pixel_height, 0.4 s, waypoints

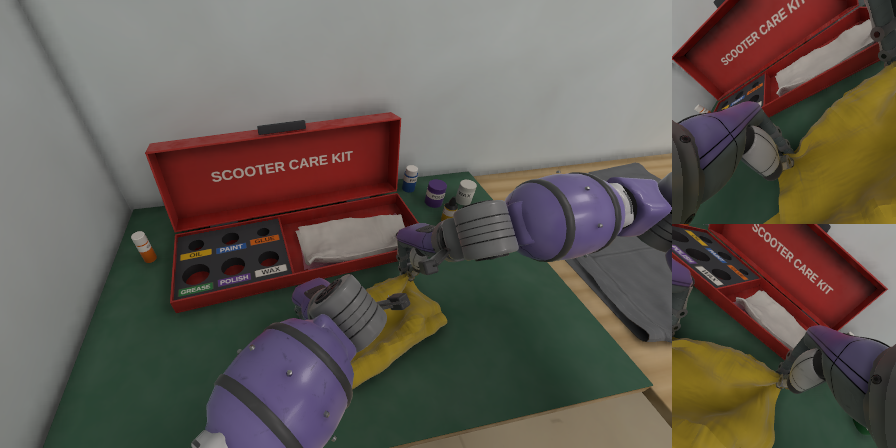R 139 500 406, -1 100 0, -42 0 91, 0, tips 13 40 125, 21 50 126, 3 50 126, -13 47 121. L -20 536 319, 0 100 1, 47 1 -88, 0, tips 15 -33 122, 21 -45 124, 4 -43 123, -13 -47 122. Base. Camera 550, 0 68 73, 100 0 0

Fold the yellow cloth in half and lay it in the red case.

R408269058501500500500t508544473i497472485m502485491r500500500 L321317035500500501500t506464481i497521487m502508495 B500500500
